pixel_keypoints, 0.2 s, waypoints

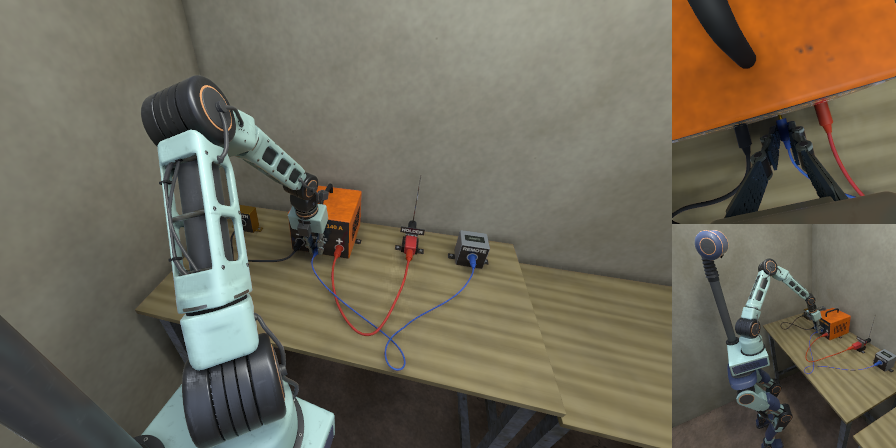R -63 75 971, 9 62 78, 96 15 -23, 16. Base. Camera 700, -1 -80 -60

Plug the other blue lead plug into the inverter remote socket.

R476495509478529507484530511 B500500500
